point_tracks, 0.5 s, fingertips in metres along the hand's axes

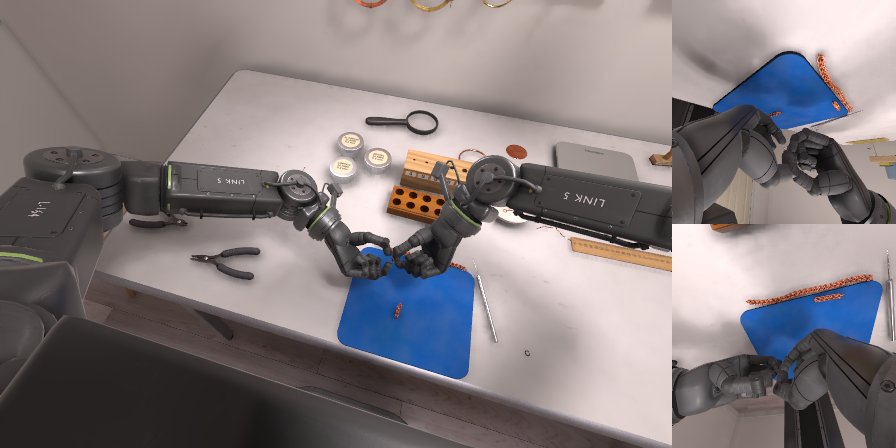R 94 65 552, -91 41 0, 29 62 73, 0, tips 14 33 90, 16 43 91, 6 37 57, -8 35 50, -18 34 46. L 95 62 554, 93 15 -34, 0 -91 -41, 5, tips 14 -27 91, 15 -52 92, 6 -37 62, -8 -34 55, -18 -33 50. Camera 1324, 0 -54 -84
0: (456.5, 232.2, 0.551)
1: (390.2, 258.5, 0.544)
2: (392.2, 265.0, 0.559)
3 thumb: (0.014, 0.033, 0.090)
4 index: (0.016, 0.043, 0.091)
5 middle: (0.006, 0.037, 0.057)
6 ring: (-0.008, 0.035, 0.050)
7 little: (-0.018, 0.034, 0.046)
10: (326.0, 247.2, 0.595)
11: (391.9, 253.1, 0.549)
12: (391.0, 265.9, 0.559)
13 thumb: (0.014, -0.027, 0.091)
14 index: (0.015, -0.052, 0.092)
15 middle: (0.006, -0.037, 0.062)
16 ring: (-0.008, -0.034, 0.055)
17 little: (-0.018, -0.033, 0.050)

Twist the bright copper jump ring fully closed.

3 thumb: (0.014, 0.035, 0.089)
4 index: (0.016, 0.042, 0.090)
10: (315.8, 268.6, 0.584)
11: (382.3, 256.1, 0.551)
12: (384.4, 269.1, 0.559)
15 middle: (0.006, -0.036, 0.061)
